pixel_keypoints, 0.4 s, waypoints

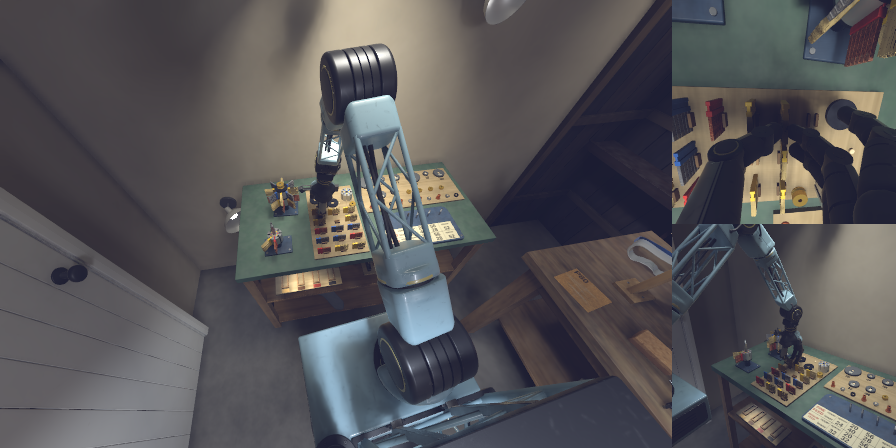R -73 -73 1116, -14 56 82, -15 -83 54, 3, tips 0 -13 176, 30 79 178, 0 13 179, -30 19 178. Camera 904, 0 -62 -79

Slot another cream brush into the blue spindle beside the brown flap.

R475443407474473420474470414t500511495i500501500m500486494r500500500
